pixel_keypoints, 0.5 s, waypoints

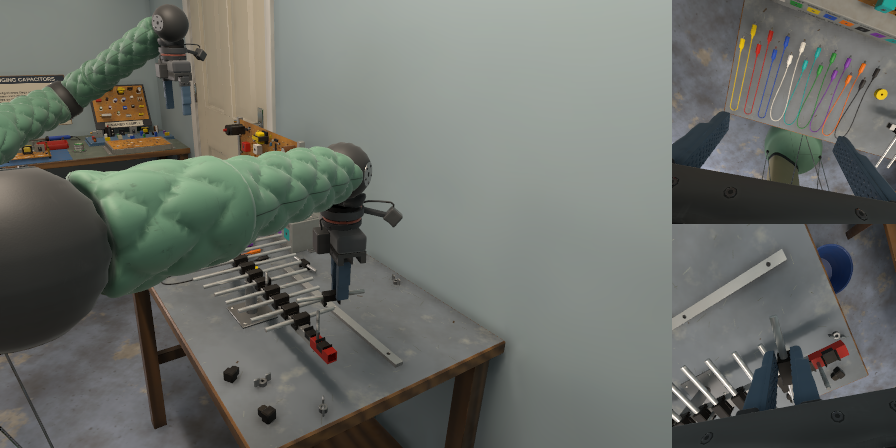R 7 111 823, -2 93 38, 30 37 -88, 15. L -423 -313 1294, -3 93 38, 61 32 -72, 110. Camera 577, 3 -93 -38

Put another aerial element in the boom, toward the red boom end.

R485531480481625472487633490 L338255500
